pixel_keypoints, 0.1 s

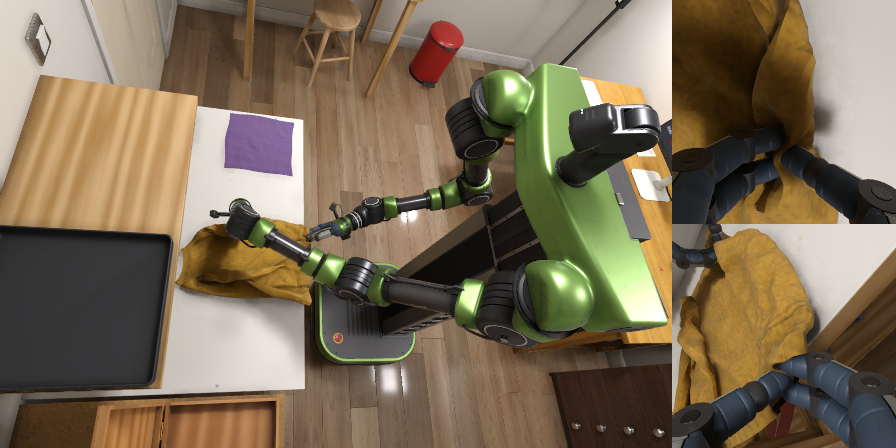R -89 44 1337, -92 31 23, 13 -30 95, 0, tips 0 -3 141, 12 4 144, -12 5 144. L -322 15 1267, -32 38 87, -4 -92 39, 0, tips 0 6 141, 12 -8 144, -12 -7 144. Base. Camera 2041, 25 -39 -89

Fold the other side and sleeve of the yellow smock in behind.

R507502495473520496475515495t500518489i500484492m500484492 L404487491400499495400513493t500481488i500518491m500516492 B500500500
